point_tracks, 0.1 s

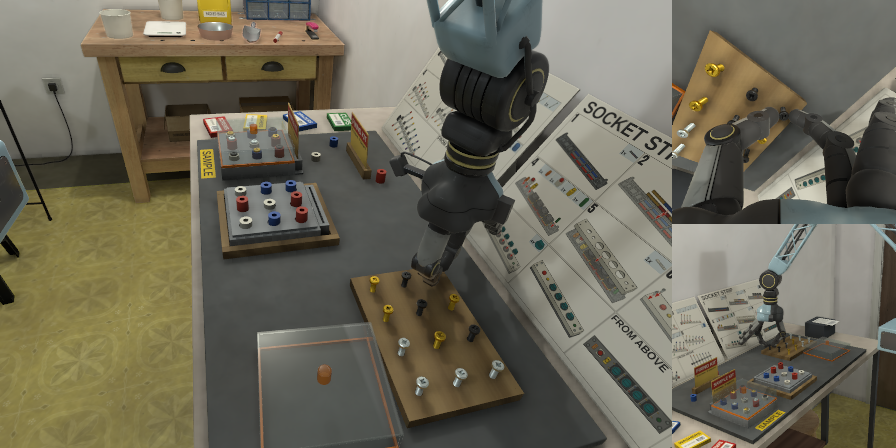R 153 61 624, -4 76 65, 64 -48 60, 13, tips 0 -19 176, 30 121 160, 0 17 178, -30 125 157. Camera 483, 7 -79 -61
0: (456.8, 199.8, 0.546)
1: (432.5, 270.3, 0.614)
2: (443.4, 258.5, 0.634)
3: (0.000, -0.019, 0.176)
4: (0.030, 0.121, 0.160)
5: (0.000, 0.017, 0.178)
6: (-0.030, 0.125, 0.157)

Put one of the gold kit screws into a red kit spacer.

0: (456.8, 199.8, 0.546)
1: (434.7, 267.9, 0.618)
2: (441.4, 260.7, 0.630)
3: (0.000, -0.018, 0.175)
4: (0.030, 0.124, 0.157)
5: (0.000, 0.016, 0.177)
